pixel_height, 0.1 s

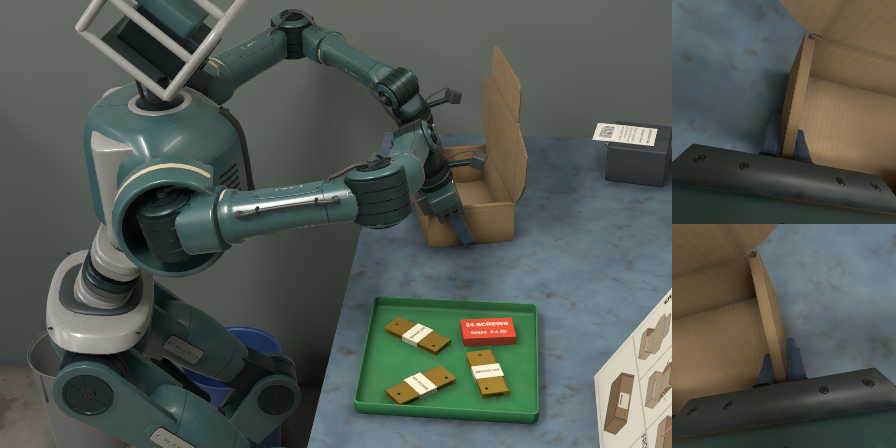R 187 1019 1687, 43 90 3, 8 0 -100, 9. L 171 1019 1912, 43 90 4, 9 0 -100, 9. Base. Camera 1040, -2 51 86, 100 4 0

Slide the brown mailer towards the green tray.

R466239008499500496497 L445176016500501497497 B500500500
